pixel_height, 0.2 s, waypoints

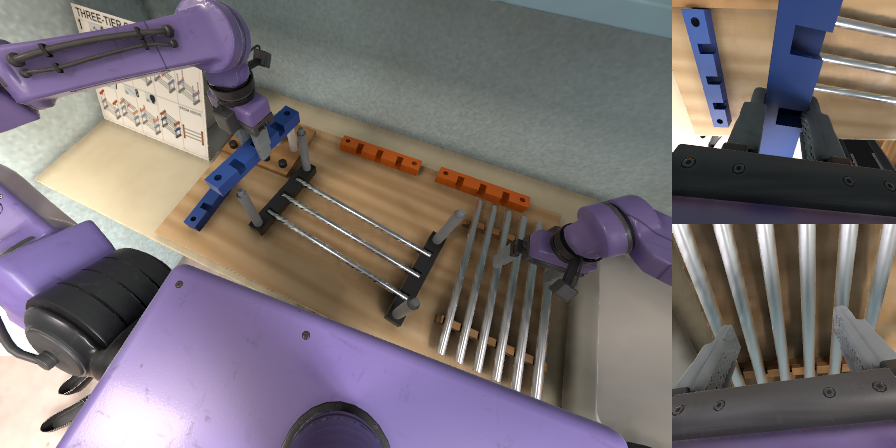R 401 550 163, 0 100 0, -94 0 34, 94. L -163 414 378, -1 100 0, 83 1 -56, 36. Base. Head 20 64. Camera 634, 0 90 44, 100 0 0

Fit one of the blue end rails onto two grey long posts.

R522267084 L266147216500501500464 B500500500
